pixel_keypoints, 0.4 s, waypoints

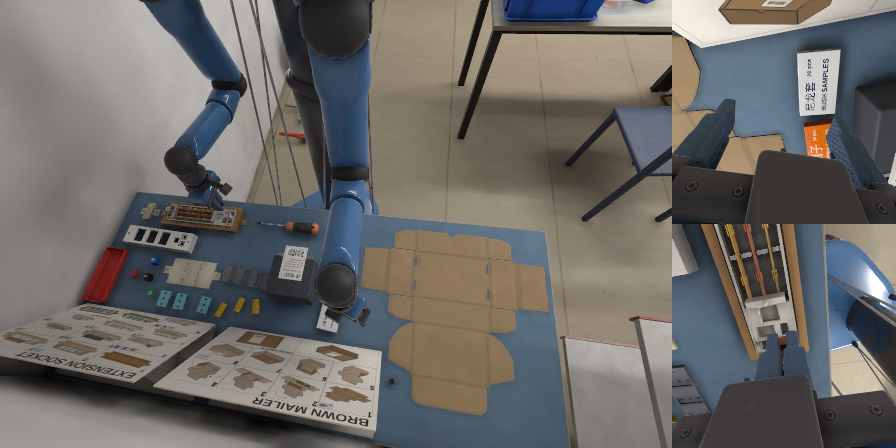R -361 -57 1017, 10 44 89, 16 -89 42, 7. L 23 209 806, 10 44 89, -86 -41 30, 94. Base. Camera 921, -10 -44 -89

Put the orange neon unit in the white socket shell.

R366441504382476506384468502 L504608500 B500500500
